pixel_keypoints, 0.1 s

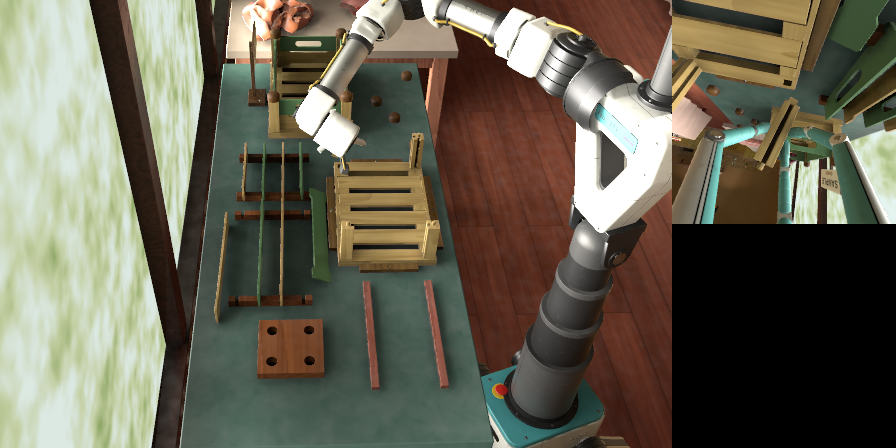R 4 -224 1921, 0 -12 99, -95 -32 -4, 22, tips 0 -29 202, 11 6 200, -9 6 200. Base. Camera 1328, 2 -71 -71

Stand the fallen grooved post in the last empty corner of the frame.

R501371504506369504496368504t500507499i500495499m501496500 B500500500
